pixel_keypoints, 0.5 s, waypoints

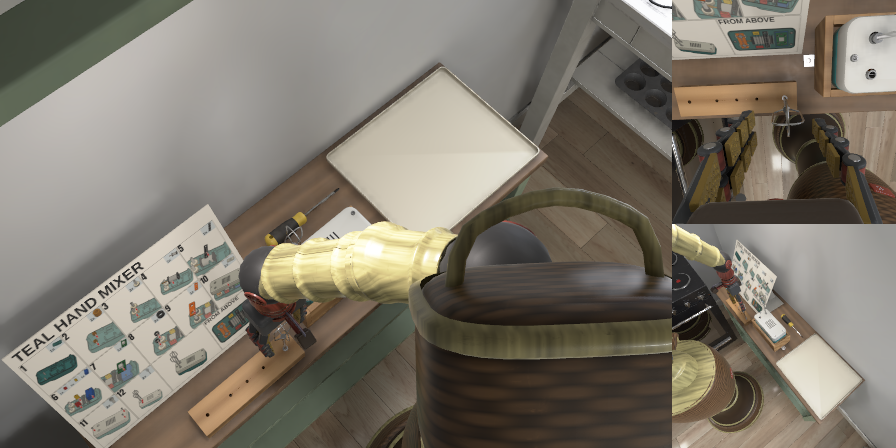R -96 185 1295, 0 41 91, 75 -60 27, 66. Base. Camera 1439, -1 -41 -91

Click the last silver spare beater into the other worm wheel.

R441633519427685518464639517 B500500500
